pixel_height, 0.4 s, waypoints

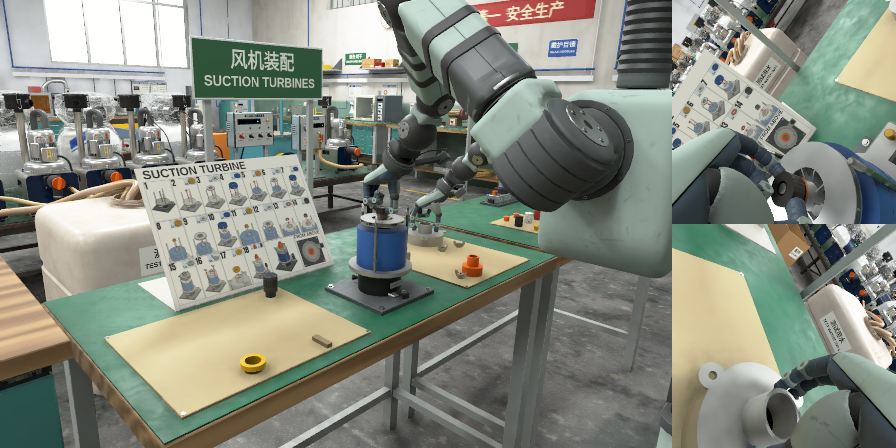R 264 373 1377, 0 100 1, -95 0 30, 49, tips 13 8 105, 20 70 105, 5 70 105, -8 33 55. L 99 244 1003, -1 100 -1, 62 0 -78, 9, tips 15 -23 90, 15 -55 92, 6 -36 60, -8 -34 53. Base. Camera 416, 0 26 97, 100 -1 0

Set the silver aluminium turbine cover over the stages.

R424226043500500500501t500500500i500500500m500501500r500500500 L380212173500604499491t503475485i505523484m500500495r500500497 B500500500
